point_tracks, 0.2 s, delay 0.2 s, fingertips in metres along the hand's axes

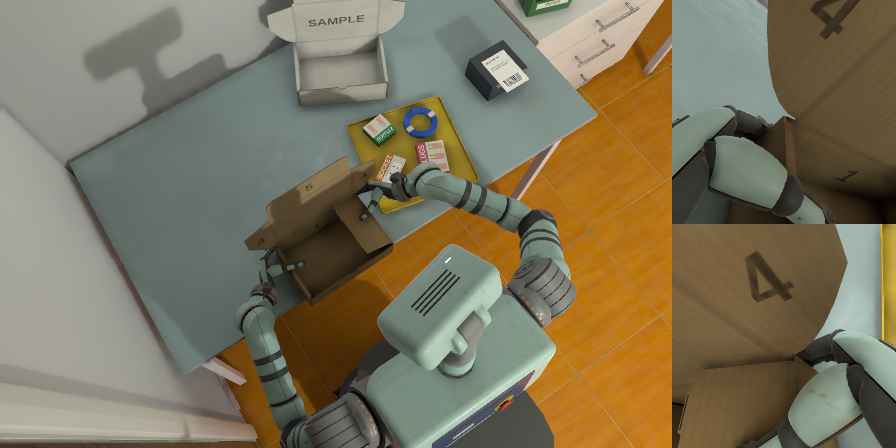R 49 -40 1505, -73 68 10, -37 -51 77, 81, tips 16 -7 103, 18 89 104, 4 89 106. L -114 75 1490, 77 -50 39, 63 52 -57, 81, tips 22 12 101, 18 -89 104, 3 -89 105. Base. Camera 2256, -2 -34 -94
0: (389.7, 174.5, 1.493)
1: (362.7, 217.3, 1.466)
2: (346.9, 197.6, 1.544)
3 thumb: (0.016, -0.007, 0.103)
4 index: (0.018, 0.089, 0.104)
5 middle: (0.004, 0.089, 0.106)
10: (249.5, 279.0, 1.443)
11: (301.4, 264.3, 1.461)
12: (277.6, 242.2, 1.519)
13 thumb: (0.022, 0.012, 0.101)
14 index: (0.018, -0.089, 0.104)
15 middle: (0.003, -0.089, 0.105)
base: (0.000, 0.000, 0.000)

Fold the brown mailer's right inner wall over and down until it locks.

0: (392.1, 181.7, 1.508)
1: (361.0, 221.0, 1.480)
2: (346.5, 198.7, 1.555)
3 thumb: (0.015, -0.006, 0.103)
5 middle: (0.004, 0.088, 0.105)
10: (250.0, 279.4, 1.449)
11: (300.8, 263.8, 1.469)
12: (278.5, 243.0, 1.522)
13 thumb: (0.012, 0.006, 0.102)
14 index: (0.017, -0.089, 0.104)
